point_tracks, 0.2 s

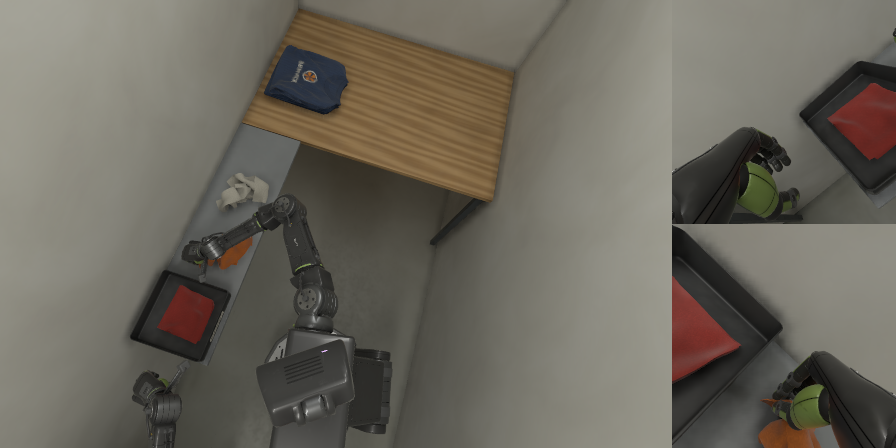R -526 144 1382, -7 35 93, -99 -17 -1, 0, tips 15 38 125, 21 51 126, 2 47 125, -13 47 122, -28 49 110. L -530 477 1097, -8 35 93, 92 39 -7, 30, tips 15 -24 124, 21 -69 125, 4 -69 125, -13 -70 121, -28 -72 109. Base. Camera 1412, 7 -35 -93
0: (187.8, 252.1, 1.270)
1: (200.0, 261.2, 1.382)
2: (194.8, 260.3, 1.382)
3: (0.015, 0.038, 0.125)
4: (0.021, 0.051, 0.126)
5: (0.002, 0.047, 0.125)
6: (-0.013, 0.047, 0.122)
7: (-0.028, 0.049, 0.110)
10: (143.7, 382.5, 0.985)
11: (167.4, 383.7, 1.095)
12: (153.0, 376.7, 1.098)
13: (0.015, -0.024, 0.124)
14: (0.021, -0.069, 0.125)
15: (0.004, -0.069, 0.125)
16: (-0.013, -0.070, 0.121)
17: (-0.028, -0.072, 0.109)
base: (0.000, 0.000, 0.000)

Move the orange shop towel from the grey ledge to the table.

0: (186.9, 250.7, 1.255)
1: (199.4, 260.0, 1.367)
2: (194.2, 259.2, 1.367)
3: (0.020, 0.076, 0.105)
4: (0.019, 0.029, 0.115)
5: (0.005, 0.037, 0.119)
7: (-0.028, 0.050, 0.110)
10: (143.7, 382.5, 0.985)
11: (167.5, 383.8, 1.095)
12: (152.9, 376.7, 1.098)
